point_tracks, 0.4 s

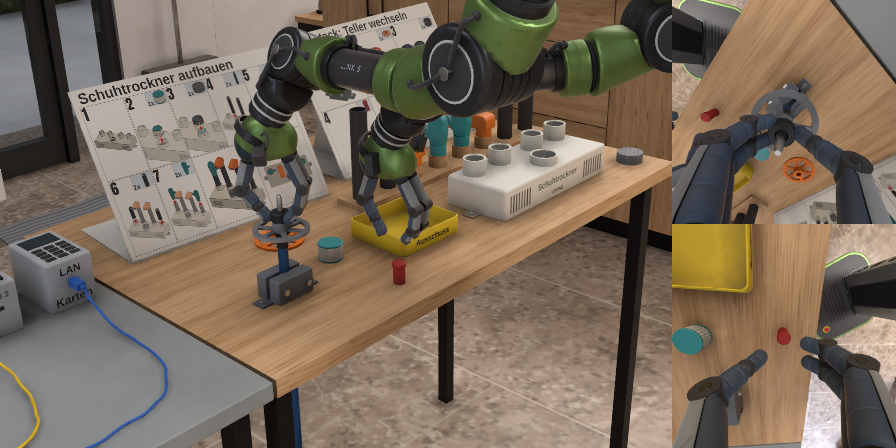R 89 7 1437, 13 91 39, 78 15 -61, 36, tips 0 -27 146, 12 26 147, -12 26 147. L -85 -17 1402, 13 91 39, -98 6 18, 18, tips 0 18 144, 12 -17 146, -12 -18 146. Base. Camera 685, -5 -91 -41
0: (385.9, 152.5, 1.391)
1: (379.4, 224.7, 1.454)
2: (409.6, 230.4, 1.420)
3: (0.000, -0.027, 0.146)
4: (0.012, 0.026, 0.147)
5: (-0.012, 0.026, 0.147)
10: (264.0, 133.9, 1.355)
11: (264.8, 212.0, 1.405)
12: (289.7, 210.4, 1.398)
13: (0.000, 0.018, 0.144)
14: (0.012, -0.017, 0.146)
15: (-0.012, -0.018, 0.146)
base: (0.000, 0.000, 0.000)

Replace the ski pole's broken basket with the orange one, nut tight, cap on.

0: (386.2, 152.4, 1.391)
1: (379.6, 224.6, 1.454)
2: (410.1, 230.3, 1.420)
10: (266.8, 135.5, 1.344)
11: (272.4, 213.9, 1.393)
12: (283.5, 207.6, 1.407)
13: (0.000, -0.018, 0.123)
14: (0.012, 0.011, 0.132)
15: (-0.012, 0.012, 0.132)
